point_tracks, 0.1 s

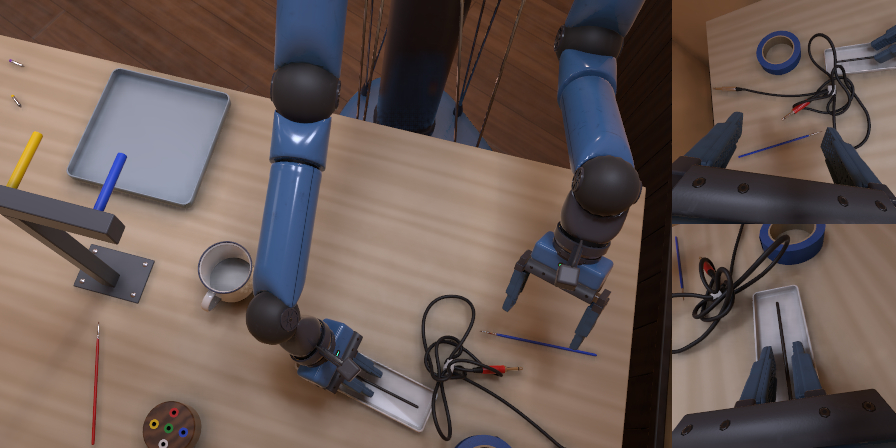R 50 250 949, 62 54 57, -45 84 -31, 22. L 300 137 857, -16 83 54, -77 -45 46, 94. Base. Camera 1004, 0 -35 -94
0: (319.2, 347.6, 0.880)
1: (372.3, 367.2, 0.955)
2: (360.8, 391.7, 0.942)
10: (574.0, 251.4, 0.793)
11: (507.2, 298.2, 0.884)
12: (580.6, 339.4, 0.831)
base: (0.000, 0.000, 0.000)

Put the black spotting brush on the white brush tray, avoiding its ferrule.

0: (316.8, 344.4, 0.863)
1: (371.1, 364.7, 0.938)
2: (359.4, 389.5, 0.925)
10: (574.1, 251.3, 0.793)
11: (507.3, 298.1, 0.884)
12: (580.7, 339.3, 0.831)
